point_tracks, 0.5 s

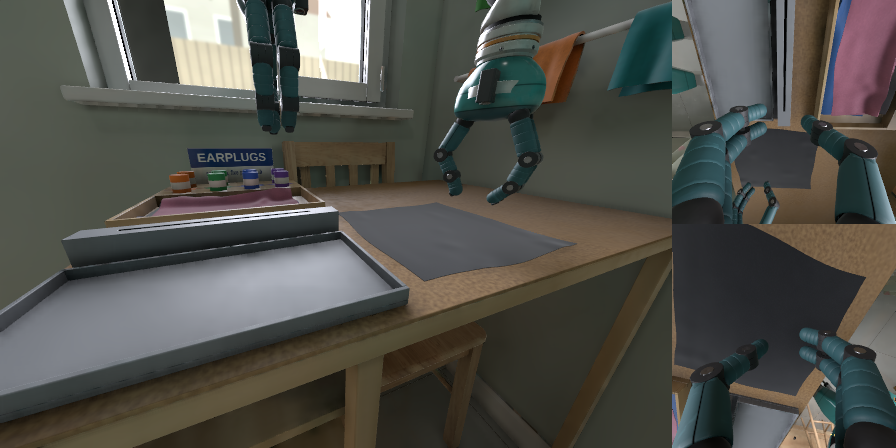R 194 -49 310, -1 94 33, 68 25 -69, 34, tips 0 -26 145, 12 25 146, -12 25 147. L -70 -121 255, 0 95 32, -33 -30 90, 38, tips 0 28 145, 12 -27 146, -12 -27 147. Base. Head -19 19. Camera 122, 0 -95 -32
0: (496.4, 88.4, 0.271)
1: (454.8, 184.8, 0.329)
2: (498.4, 190.2, 0.292)
3: (0.000, -0.026, 0.145)
4: (0.012, 0.025, 0.146)
5: (-0.012, 0.025, 0.147)
10: (263.0, -20.5, 0.216)
11: (271.9, 119.1, 0.280)
12: (276.1, 112.6, 0.229)
13: (0.000, 0.028, 0.145)
14: (0.012, -0.027, 0.146)
15: (-0.012, -0.027, 0.147)
base: (0.000, 0.000, 0.000)
head: (-0.329, 0.331)

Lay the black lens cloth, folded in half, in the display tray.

0: (504.0, 97.3, 0.310)
1: (466.7, 181.8, 0.373)
2: (505.6, 187.0, 0.325)
3: (0.000, -0.028, 0.145)
4: (0.012, 0.027, 0.147)
5: (-0.012, 0.027, 0.147)
10: (338.7, 26.5, 0.237)
11: (331.2, 146.4, 0.301)
12: (347.5, 146.1, 0.250)
head: (-0.327, 0.331)
